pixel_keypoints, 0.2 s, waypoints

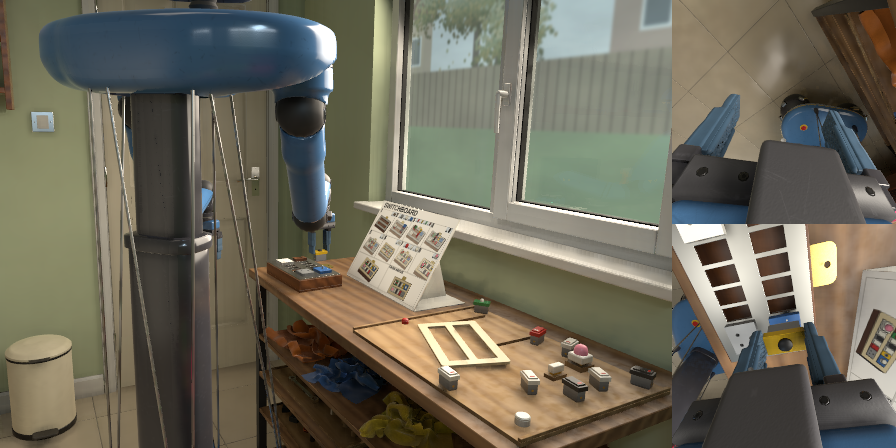R -57 85 1870, -1 98 21, 86 -9 49, 44. L -459 105 1937, -2 98 18, 94 8 -34, 94. Base. Camera 548, 2 -98 -18

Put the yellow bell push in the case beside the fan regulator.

R481489510473541510486539507 L368493500 B500500500
